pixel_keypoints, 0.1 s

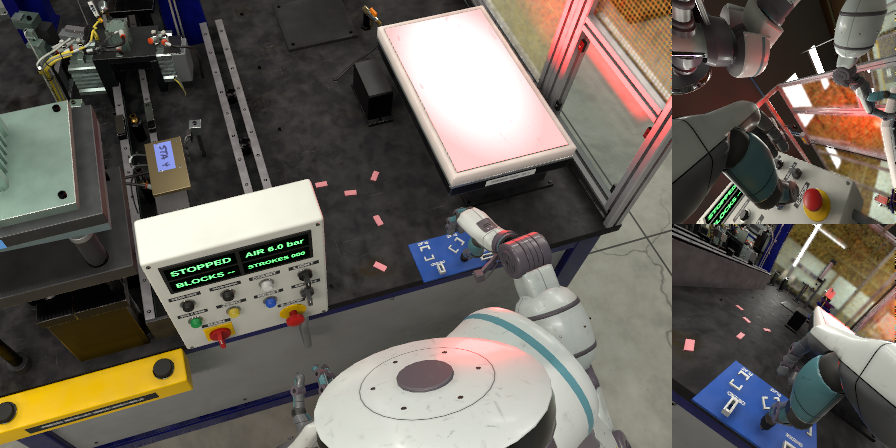R 312 40 1544, -9 31 95, -40 -88 25, 41, tips 21 27 154, 33 91 156, 8 85 153. L -51 313 1266, -9 -90 42, -64 37 67, 50, tips 21 -23 153, 30 -93 154, 6 -93 154. Base. Camera 1413, -1 -54 -84

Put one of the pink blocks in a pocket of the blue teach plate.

R639500500632547498616499502t500466500i491533499m499471454 L479820500463733502486722498t500500500i500500500m500500500 B500500500
